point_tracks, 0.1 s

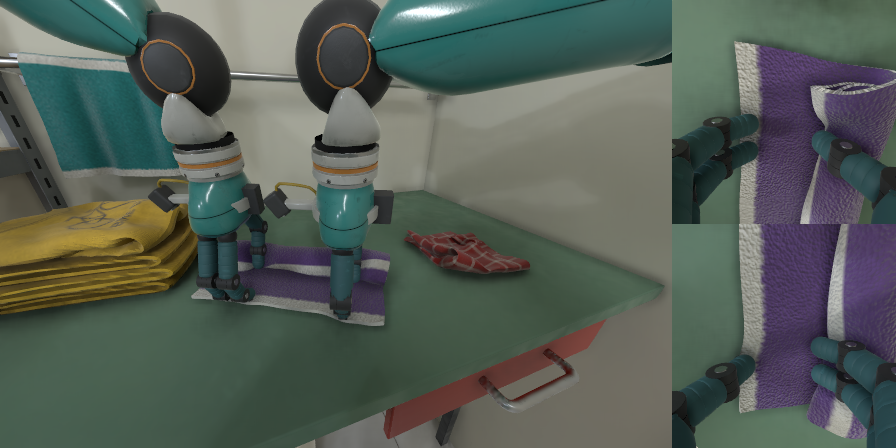R 11 82 289, 2 85 52, 10 -52 85, 42, tips 0 -30 144, 12 28 147, -12 29 147. L -120 70 315, 3 85 53, 13 -53 84, 40, tips 0 30 144, 12 -27 145, -12 -27 145. Base. Head 0 24. Camera 1073, 0 -91 -41
0: (344.2, 202.2, 0.227)
1: (342.2, 307.5, 0.263)
2: (345.6, 270.3, 0.315)
3: (0.000, -0.030, 0.144)
4: (0.012, 0.028, 0.147)
5: (-0.012, 0.029, 0.147)
10: (222.6, 194.6, 0.251)
11: (257.0, 259.4, 0.340)
12: (237.5, 290.5, 0.290)
13: (0.000, 0.030, 0.144)
14: (0.012, -0.027, 0.145)
15: (-0.012, -0.027, 0.145)
base: (0.000, 0.000, 0.000)
head: (-0.002, 0.418)

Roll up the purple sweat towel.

0: (345.2, 202.7, 0.236)
1: (342.0, 314.0, 0.260)
2: (346.6, 265.5, 0.332)
3: (0.000, -0.048, 0.144)
4: (0.012, 0.034, 0.147)
5: (-0.012, 0.034, 0.147)
10: (227.2, 193.6, 0.260)
11: (261.2, 254.9, 0.355)
12: (234.5, 295.5, 0.285)
13: (0.000, 0.039, 0.144)
14: (0.012, -0.040, 0.145)
15: (-0.012, -0.039, 0.146)
